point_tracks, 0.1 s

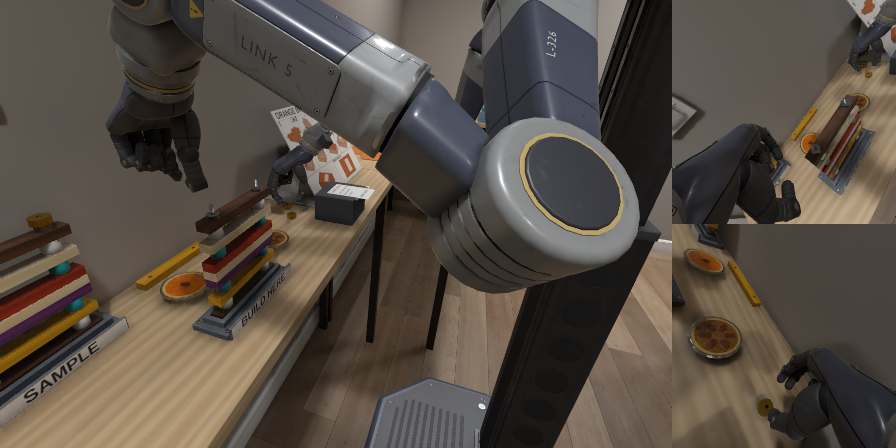R -125 -71 920, -2 90 44, -99 5 -15, 35, tips 15 23 124, 23 73 125, 6 71 125, -10 40 65, -21 39 59. L -187 -45 424, 3 88 48, 70 32 -63, 18, tips 17 -24 106, 17 -70 108, 6 -44 74, -10 -41 65, -21 -39 60. Base. Camera 412, 2 -90 -44
0: (286.4, 152.3, 0.866)
1: (298.4, 196.2, 0.924)
2: (277.8, 197.0, 0.915)
3: (0.015, 0.023, 0.124)
4: (0.023, 0.073, 0.125)
5: (0.006, 0.071, 0.125)
6: (-0.010, 0.040, 0.065)
7: (-0.021, 0.039, 0.059)
10: (156.4, 81.9, 0.367)
11: (190.4, 190.4, 0.412)
12: (177.3, 182.7, 0.436)
13: (0.017, -0.024, 0.106)
14: (0.017, -0.070, 0.108)
15: (0.006, -0.044, 0.074)
16: (-0.010, -0.041, 0.065)
17: (-0.021, -0.039, 0.060)
base: (0.000, 0.000, 0.000)

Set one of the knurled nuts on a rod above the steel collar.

0: (287.6, 152.9, 0.871)
1: (300.0, 196.5, 0.929)
2: (278.6, 197.4, 0.920)
3: (0.015, 0.021, 0.124)
5: (0.006, 0.073, 0.125)
6: (-0.010, 0.040, 0.066)
10: (156.4, 81.9, 0.367)
11: (190.3, 190.5, 0.412)
12: (177.2, 182.7, 0.436)
13: (0.017, -0.024, 0.107)
